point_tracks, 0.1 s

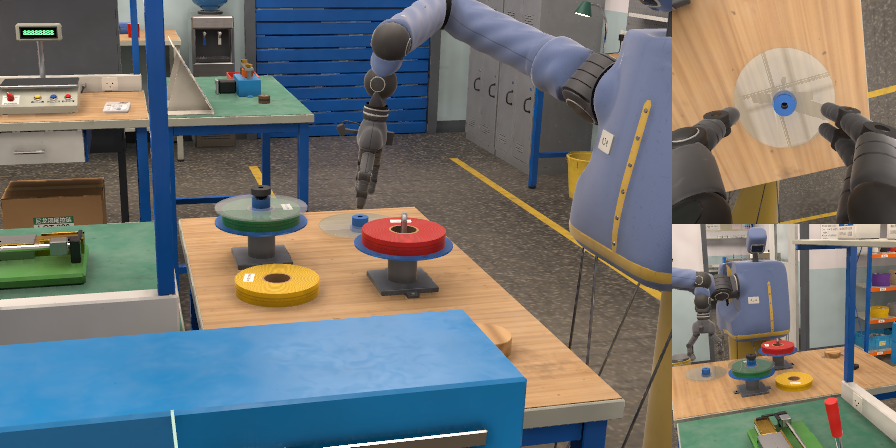R 66 -78 2188, -14 94 30, 10 -29 95, 108, tips 0 -71 177, 15 58 178, -15 61 178. Camera 676, 1 -95 -30
0: (370.2, 141.8, 2.152)
1: (360.6, 197.4, 2.128)
2: (364.6, 183.7, 2.249)
3: (0.000, -0.071, 0.177)
4: (0.015, 0.058, 0.178)
5: (-0.015, 0.061, 0.178)

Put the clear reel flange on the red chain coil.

0: (369.8, 148.8, 2.160)
1: (360.1, 203.3, 2.145)
2: (364.2, 191.1, 2.249)
3: (0.000, -0.062, 0.177)
4: (0.015, 0.046, 0.178)
5: (-0.015, 0.050, 0.178)
